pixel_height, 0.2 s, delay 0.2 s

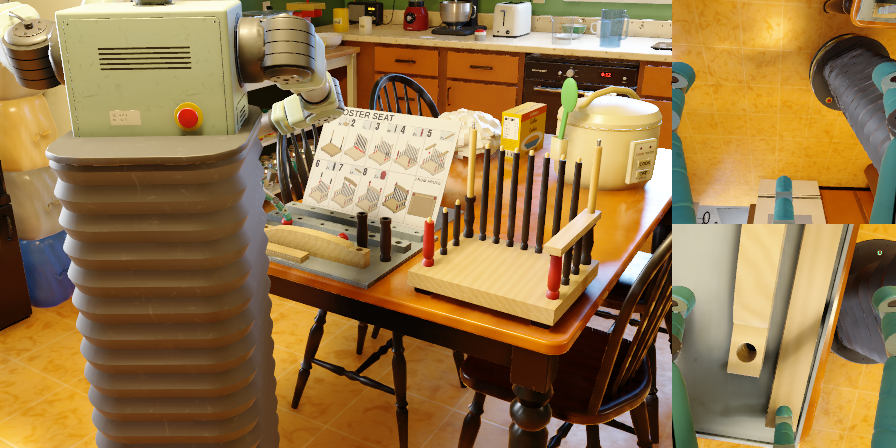R -198 659 1663, 35 92 -19, -77 16 -62, 142, tips 0 -82 147, 71 41 147, -71 41 146. L -553 248 1763, 0 100 0, 100 0 -2, 142, tips 0 82 147, 71 -41 147, -71 -41 147. Base. Camera 712, -1 36 93, 100 2 0

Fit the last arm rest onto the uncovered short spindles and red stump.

R256222068486500478500t500500501i500500500m500499501 L105055464 B500500500
